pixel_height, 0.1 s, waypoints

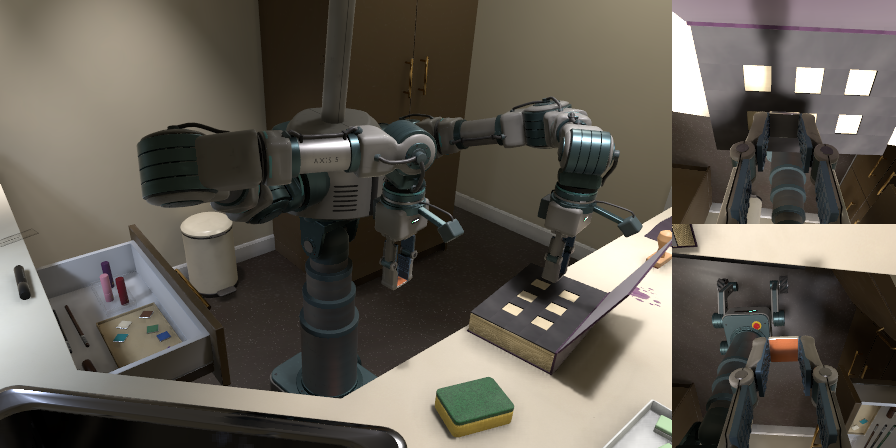R 101 453 698, -1 100 1, -71 0 -70, 25. L 390 480 758, -1 100 1, -70 0 -71, 25. Base. Camera 743, 0 46 89, 100 0 0

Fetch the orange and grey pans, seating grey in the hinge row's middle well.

R396274290500500500491 L558278255498503499491 B501500500
